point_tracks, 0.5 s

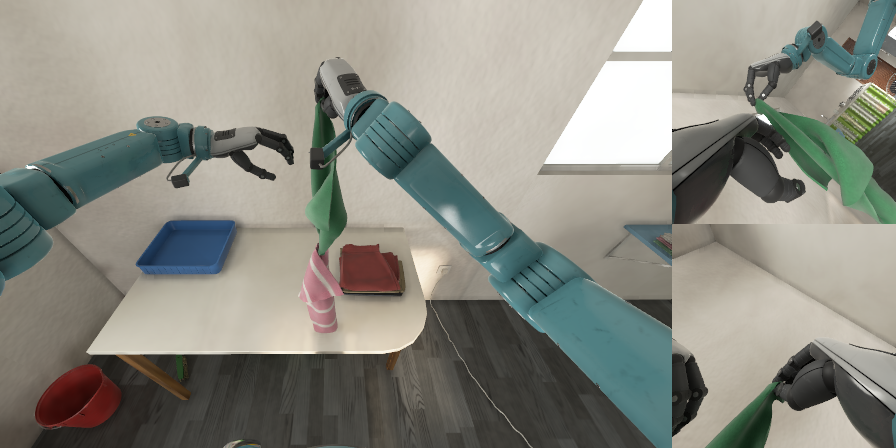R -23 -223 463, -29 -14 95, -19 -96 -20, 0, tips 14 46 121, 21 55 126, 4 54 124. L -125 -125 554, 65 41 64, -74 54 40, 45, tips 15 -17 124, 21 -76 125, 4 -77 125. Base. Head 0 42. Camera 1011, 0 -74 -67
0: (343.8, 74.3, 0.350)
1: (323.8, 107.3, 0.465)
2: (321.6, 95.8, 0.461)
3: (0.014, 0.046, 0.121)
4: (0.021, 0.055, 0.126)
5: (0.004, 0.054, 0.124)
10: (228.0, 130.6, 0.477)
11: (268.8, 175.1, 0.567)
12: (288.0, 156.6, 0.541)
13: (0.015, -0.017, 0.124)
14: (0.021, -0.076, 0.125)
15: (0.004, -0.077, 0.125)
base: (0.000, 0.000, 0.000)
head: (0.000, 0.734)

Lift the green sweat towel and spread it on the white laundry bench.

0: (343.9, 74.2, 0.349)
1: (323.8, 107.1, 0.465)
2: (321.6, 95.6, 0.461)
3: (0.020, 0.076, 0.104)
4: (0.019, 0.030, 0.112)
5: (0.005, 0.044, 0.118)
10: (221.3, 133.4, 0.474)
11: (264.7, 176.6, 0.564)
12: (283.2, 156.7, 0.539)
13: (0.015, -0.016, 0.124)
